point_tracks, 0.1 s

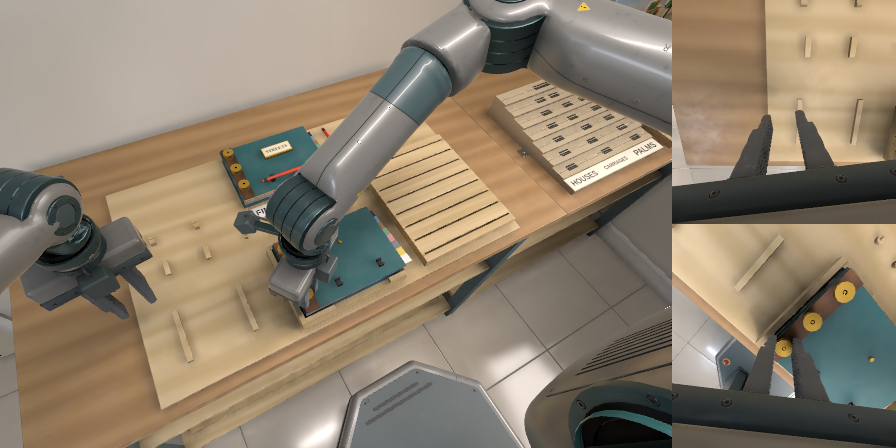R -53 123 653, -6 53 85, 43 -75 50, 21. L -316 123 580, -6 53 84, 80 -48 36, 33. Base. Camera 695, 6 -53 -84
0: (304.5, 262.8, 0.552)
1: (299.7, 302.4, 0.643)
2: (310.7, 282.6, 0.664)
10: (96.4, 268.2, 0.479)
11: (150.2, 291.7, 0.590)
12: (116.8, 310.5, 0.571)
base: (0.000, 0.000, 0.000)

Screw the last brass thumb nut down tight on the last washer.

0: (305.1, 262.7, 0.552)
1: (297.3, 296.3, 0.649)
2: (313.9, 289.0, 0.658)
10: (96.4, 268.3, 0.479)
11: (150.1, 291.8, 0.590)
12: (116.7, 310.7, 0.570)
